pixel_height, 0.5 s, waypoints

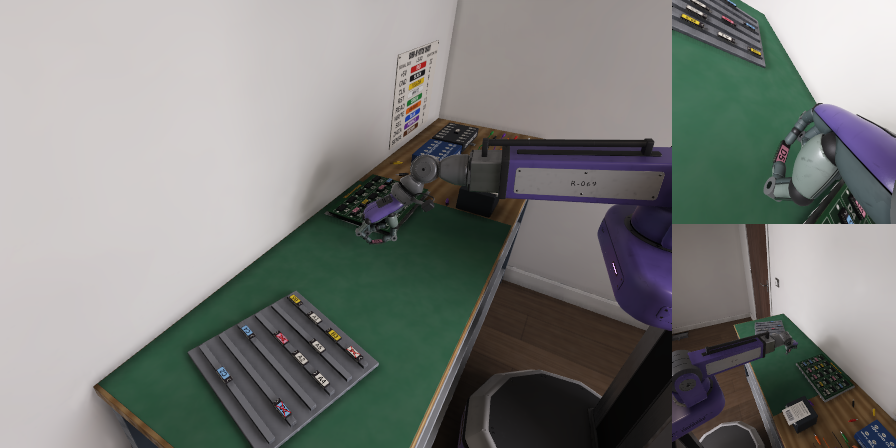R 115 609 829, 0 100 -1, -99 0 -12, 10, tips 18 25 105, 17 69 106, 7 33 70, -8 28 64, -17 31 56. Base. Camera 654, 1 55 83, 100 -2 0

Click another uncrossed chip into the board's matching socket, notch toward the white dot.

R387204045497439499490t500514494i503485493m500500500r500500499l500500500 B500500500
